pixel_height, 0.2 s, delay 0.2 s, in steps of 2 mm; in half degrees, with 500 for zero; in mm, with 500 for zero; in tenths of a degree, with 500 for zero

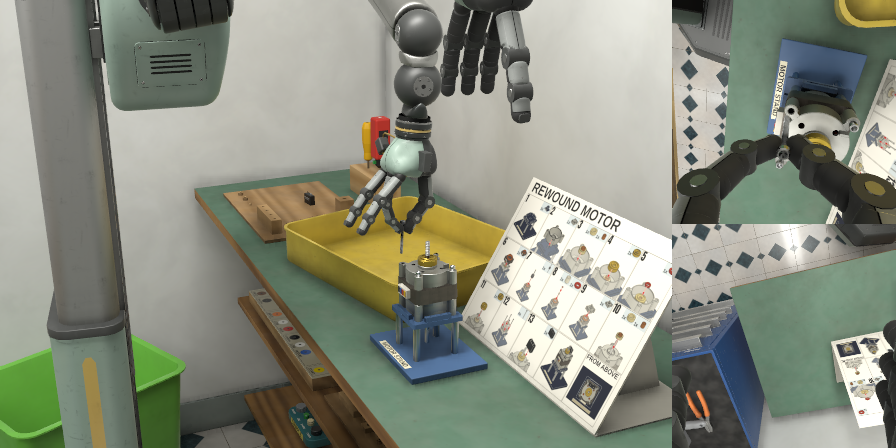R 157 179 930, 0 100 0, -21 0 98, 126, tips 0 -75 145, 23 74 147, 0 74 147, -23 74 147. L 99 491 1427, -11 99 -5, 89 12 44, 0, tips 0 10 145, 23 -90 139, 0 -8 146, -23 -90 139. Base. Camera 1528, -1 32 95, 100 3 0

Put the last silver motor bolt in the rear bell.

R491091674500500500500 L402224517502500498500t500497499i500500501m500505498r500500500 B500500500
